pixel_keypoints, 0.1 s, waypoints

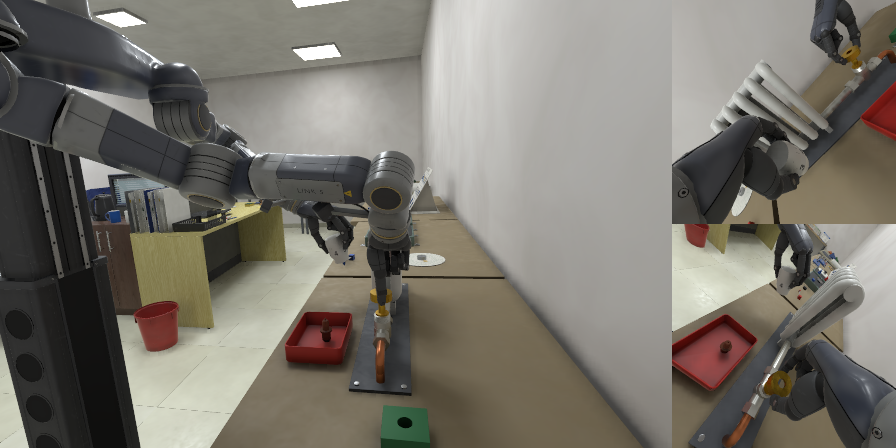R 83 124 644, 6 98 18, 9 -19 98, 20, tips 15 22 125, 16 70 125, 6 45 63, -10 43 56, -22 42 51. L 1 56 907, 39 90 19, -86 28 42, 40, tips 15 -19 124, 24 -74 125, 7 -74 125, -10 -43 56, -22 -42 51. Base. Camera 375, -6 -98 -19

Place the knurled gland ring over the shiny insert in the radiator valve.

R542511504544610516543601494t501517496i502483496m500500500r500500500l501499501 L481468500492534497508527503t502473492i498515496m500512496r500500500l501501501 B500500500
